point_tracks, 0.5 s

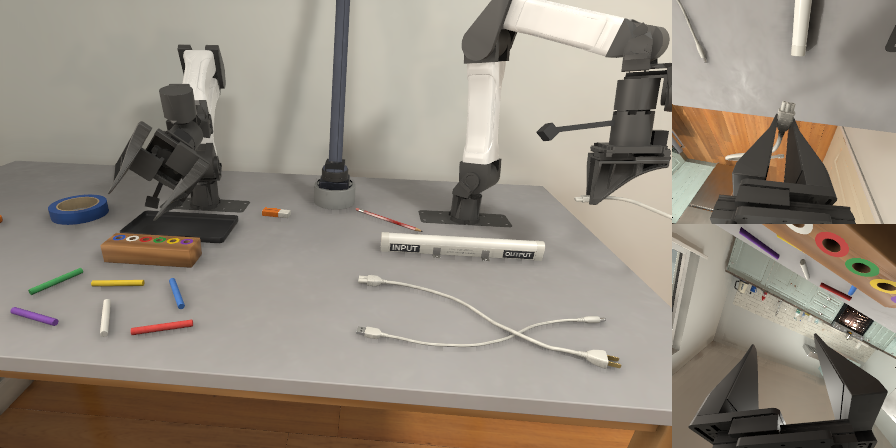R -325 -36 689, -6 59 -81, 77 54 34, 75. L 447 -47 740, 3 96 27, 24 -27 93, 16. Camera 388, 2 -91 -42
0: (163.3, 165.3, 0.786)
1: (107.0, 183.9, 0.673)
2: (161.6, 216.4, 0.705)
10: (600.6, 125.5, 0.707)
11: (588.0, 193.8, 0.756)
12: (594.6, 198.2, 0.723)

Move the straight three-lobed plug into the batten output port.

10: (598.8, 177.5, 0.737)
11: (574.4, 237.3, 0.794)
12: (580.4, 243.0, 0.770)
